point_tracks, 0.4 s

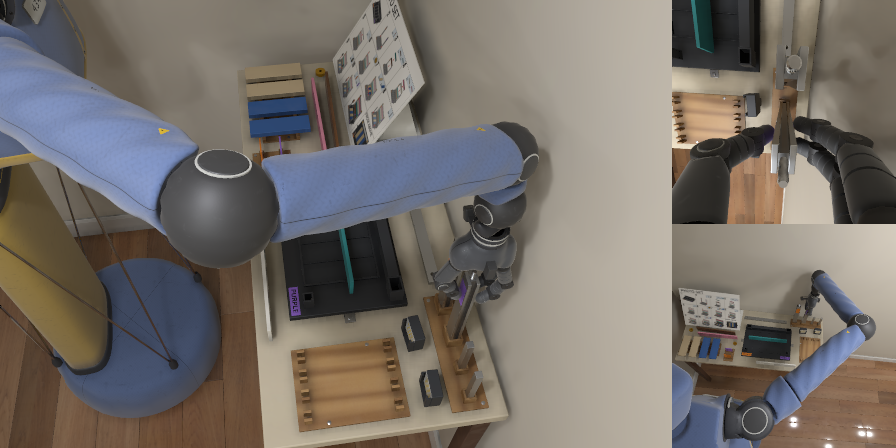R 244 122 1135, 0 58 81, 99 -11 8, 22, tips 0 -23 176, 15 21 178, -15 21 178. Base. Camera 2066, 0 -58 -81
0: (480.2, 253.8, 1.038)
1: (456.3, 290.3, 1.133)
2: (478.5, 287.5, 1.137)
3: (0.000, -0.023, 0.176)
4: (0.015, 0.021, 0.178)
5: (-0.015, 0.021, 0.178)
base: (0.000, 0.000, 0.000)

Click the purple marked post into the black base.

0: (480.1, 254.3, 1.039)
1: (462.0, 290.0, 1.136)
2: (472.9, 288.6, 1.137)
3: (0.000, 0.007, 0.162)
4: (0.015, -0.004, 0.168)
5: (-0.015, -0.003, 0.168)
